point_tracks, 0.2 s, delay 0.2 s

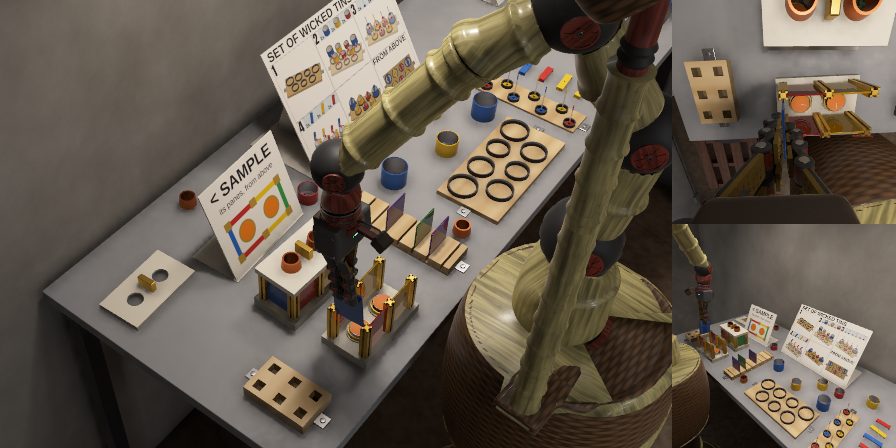R 19 113 1567, 6 72 70, 60 -58 55, 2. Base. Camera 1398, 2 -68 -74
0: (342.5, 240.0, 1.484)
1: (342.4, 294.1, 1.561)
2: (350.0, 286.1, 1.573)
base: (0.000, 0.000, 0.000)

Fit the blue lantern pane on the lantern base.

0: (347.8, 244.5, 1.482)
1: (344.5, 296.5, 1.563)
2: (351.5, 289.1, 1.574)
